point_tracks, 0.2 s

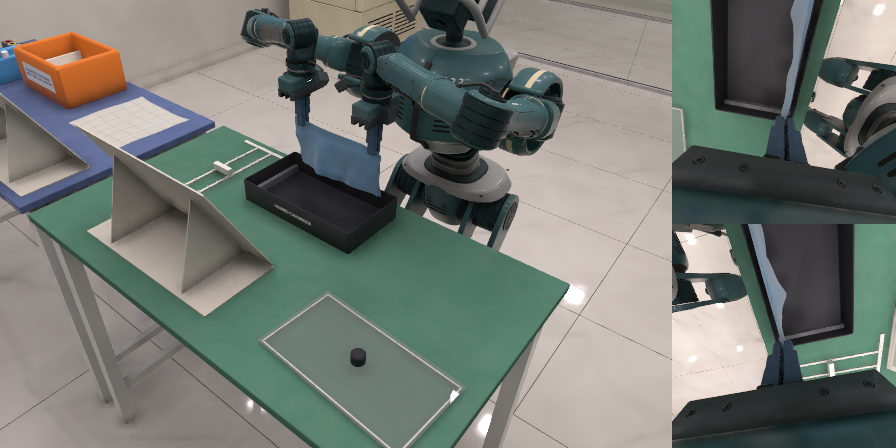R -81 -254 1355, 0 80 60, -64 46 -61, 2. L 84 -169 1248, -1 80 60, 67 -44 60, 3. Base. Camera 1649, 1 -80 -60
0: (300.2, 71.5, 1.283)
1: (305.0, 117.3, 1.362)
2: (298.8, 120.4, 1.348)
10: (375.6, 97.6, 1.176)
11: (375.7, 145.8, 1.254)
12: (369.4, 149.4, 1.241)
base: (0.000, 0.000, 0.000)

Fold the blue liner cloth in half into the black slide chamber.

0: (299.8, 74.6, 1.286)
1: (304.2, 120.2, 1.365)
2: (298.3, 123.2, 1.352)
10: (375.1, 101.0, 1.181)
11: (375.2, 149.1, 1.258)
12: (369.7, 152.3, 1.246)
